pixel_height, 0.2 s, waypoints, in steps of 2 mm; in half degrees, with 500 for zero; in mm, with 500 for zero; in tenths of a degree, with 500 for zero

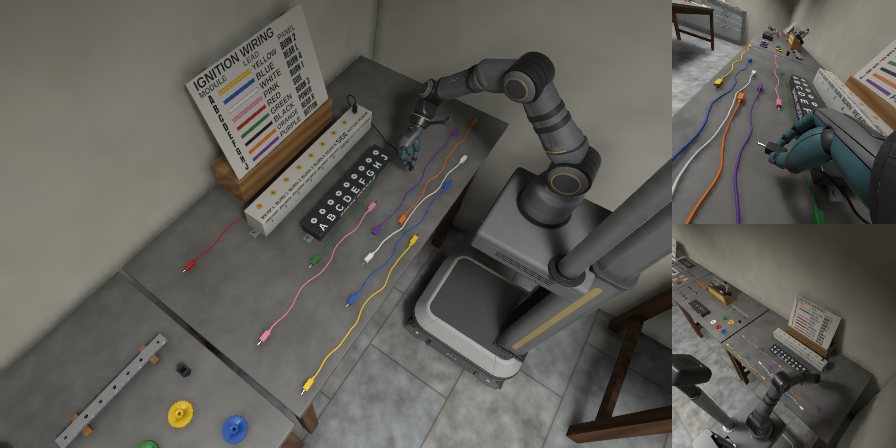R 234 960 808, 17 91 -38, -88 -4 -48, 1, tips 13 30 104, 14 50 105, 6 37 55. Base. Camera 1873, 1 85 52, 100 -1 0

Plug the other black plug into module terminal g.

R401163467540487534499t501510497i501491497m500500499 B500500500
